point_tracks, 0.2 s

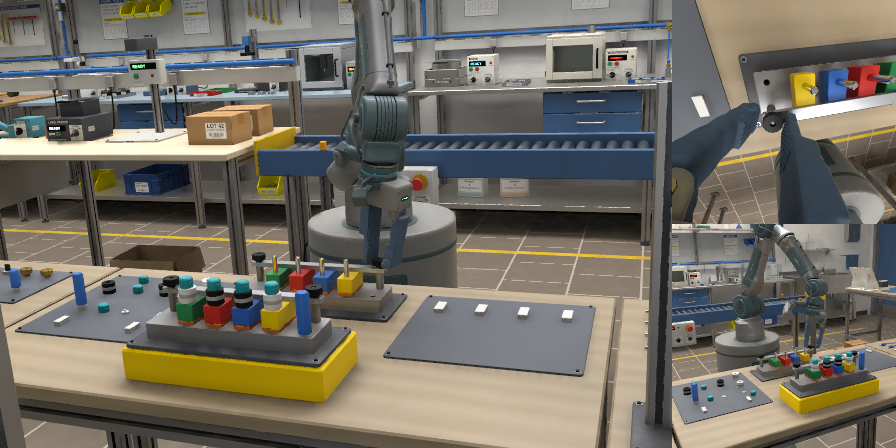R 66 57 1411, -5 93 36, -72 -28 64, 32. Base. Camera 496, -6 -97 -25
0: (376.7, 190.7, 1.368)
1: (383.1, 259.6, 1.394)
2: (361.3, 250.5, 1.427)
base: (0.000, 0.000, 0.000)

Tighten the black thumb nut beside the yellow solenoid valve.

0: (377.8, 190.4, 1.369)
1: (384.6, 258.9, 1.398)
2: (358.1, 252.1, 1.419)
